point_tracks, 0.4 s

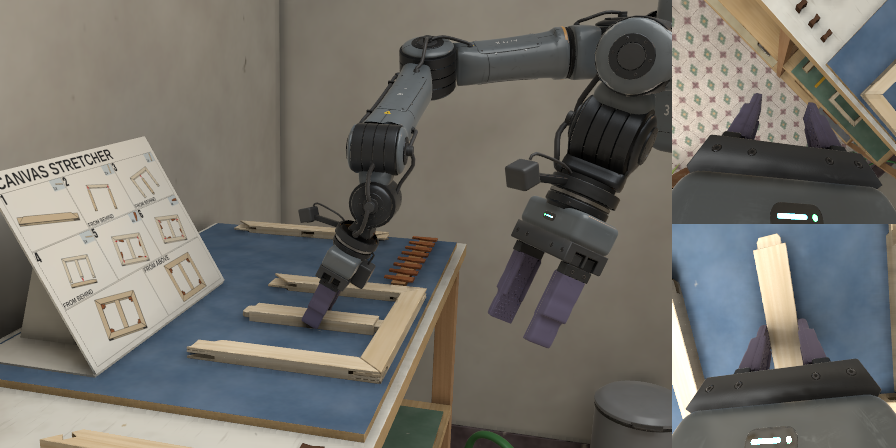R -30 141 1209, -43 84 33, 27 -22 94, 39. L 190 98 778, -41 91 9, -32 -23 92, 60. Base. Camera 460, 1 -97 -24
0: (349.2, 248.9, 1.169)
1: (310.7, 318.2, 1.181)
2: (321.7, 305.7, 1.236)
10: (572.3, 212.5, 0.768)
11: (500.6, 306.1, 0.815)
12: (542.9, 333.6, 0.742)
base: (0.000, 0.000, 0.000)

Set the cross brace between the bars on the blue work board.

0: (354.0, 249.9, 1.168)
1: (319.3, 315.1, 1.197)
2: (322.9, 310.9, 1.216)
10: (572.7, 212.5, 0.768)
11: (501.0, 306.1, 0.815)
12: (543.4, 333.6, 0.742)
